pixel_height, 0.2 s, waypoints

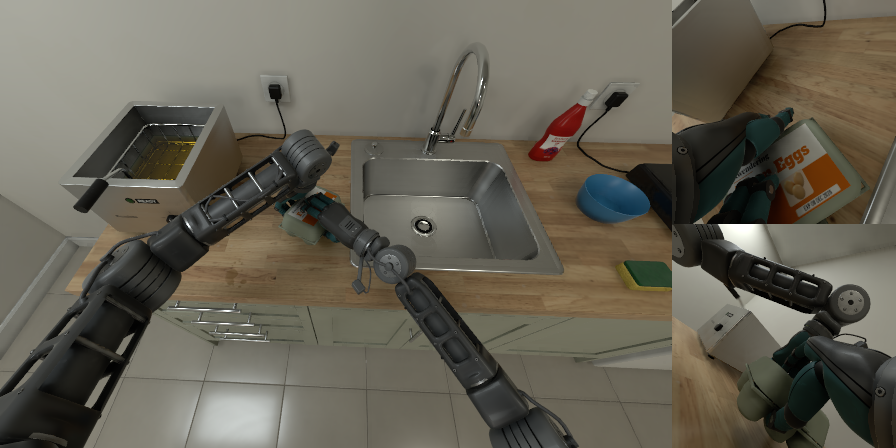R -51 518 374, -55 62 56, -52 -78 36, 62, tips 15 8 124, 21 86 125, 4 85 125, -12 85 122. L -73 549 416, 31 94 -16, 81 -35 -47, 0, tips 64 -96 79, 23 -81 105, 4 -84 111, -14 -78 106. Base. Head 15 55. Camera 666, 0 82 57, 100 0 0

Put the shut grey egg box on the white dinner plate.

R314219148500500501486t500504500i500499500m500500500r500501500 L307213118500500500500t500500500i500502499m500500500r500500500 B500500500 E499500
